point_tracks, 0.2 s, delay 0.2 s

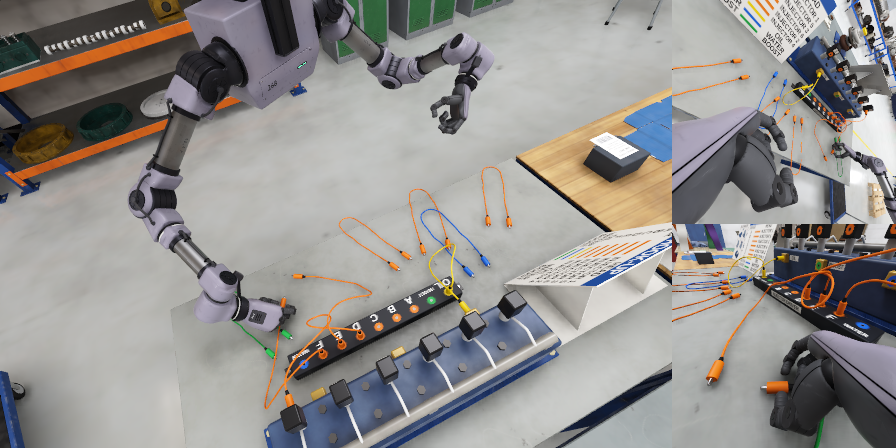R -157 245 965, 29 10 95, 89 34 -31, 12, tips 16 28 109, 23 66 110, 5 44 74, -11 40 66, -27 37 60. L 293 -301 963, -89 46 4, -46 -88 -14, 12, tips 15 -27 108, 23 -66 109, 5 -43 74, -11 -40 66, -27 -37 59. Base. Camera 893, -13 -60 -79
0: (262.3, 311.2, 0.851)
1: (278.0, 302.7, 0.970)
2: (287.0, 307.2, 0.960)
3: (0.016, 0.028, 0.109)
4: (0.023, 0.066, 0.110)
5: (0.005, 0.044, 0.074)
6: (-0.011, 0.040, 0.066)
7: (-0.027, 0.037, 0.060)
10: (469.9, 102.8, 0.959)
11: (431.3, 116.8, 0.961)
12: (435.7, 126.8, 0.965)
13: (0.015, -0.027, 0.108)
14: (0.023, -0.066, 0.109)
15: (0.005, -0.043, 0.074)
16: (-0.011, -0.040, 0.066)
17: (-0.027, -0.037, 0.059)
base: (0.000, 0.000, 0.000)

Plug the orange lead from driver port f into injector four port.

0: (263.4, 312.3, 0.857)
1: (278.8, 303.8, 0.976)
2: (287.7, 308.3, 0.967)
5: (0.005, 0.044, 0.073)
10: (469.9, 102.9, 0.959)
11: (431.2, 116.9, 0.961)
12: (435.7, 126.8, 0.965)
13: (0.016, -0.028, 0.108)
14: (0.022, -0.066, 0.109)
15: (0.005, -0.043, 0.073)
16: (-0.011, -0.040, 0.065)
17: (-0.027, -0.037, 0.060)
